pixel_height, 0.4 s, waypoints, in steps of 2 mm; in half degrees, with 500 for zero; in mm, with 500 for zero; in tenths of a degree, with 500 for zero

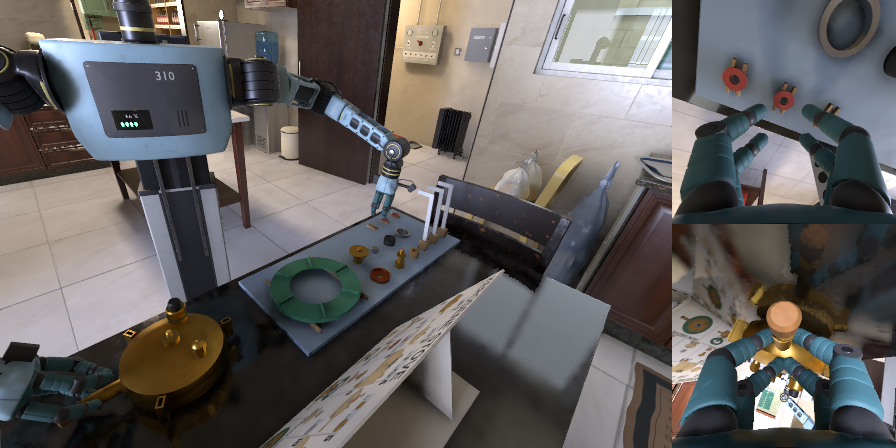R -350 484 282, 69 63 36, -66 34 67, 14, tips 19 -16 130, 19 15 130, -19 5 131, -19 -5 131. L 181 489 935, -10 99 4, -36 0 -93, 35, tips 19 26 131, 19 -26 131, -19 -26 131, -19 26 131. Base. Camera 1302, 3 51 86, 100 -5 0

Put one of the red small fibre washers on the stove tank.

R096386409500500500486t500514495i503478489m500478488r500522488 L379216394500500500501t500499500i500500500m500500501r500500501 B500500500
